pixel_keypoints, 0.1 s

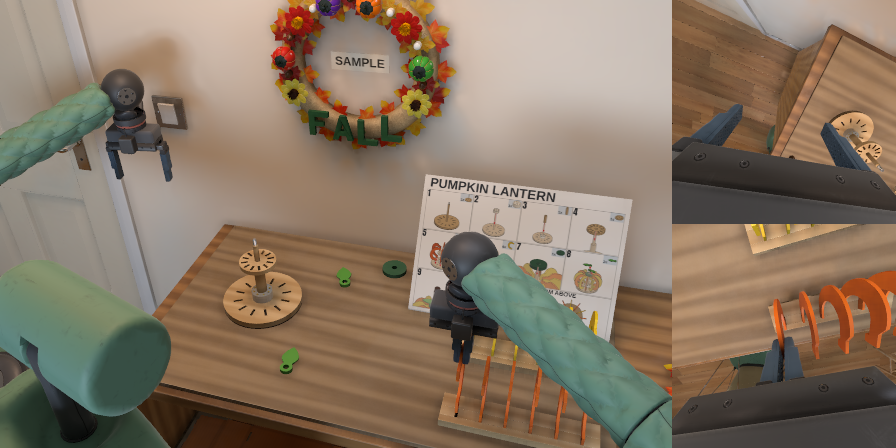R 218 226 1152, 5 82 57, 95 14 -28, 4. L -444 -115 1534, 5 82 57, 98 6 -17, 110. Camera 1022, -5 -82 -57

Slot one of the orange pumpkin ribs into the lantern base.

R612580496603659494615661497 L297355500
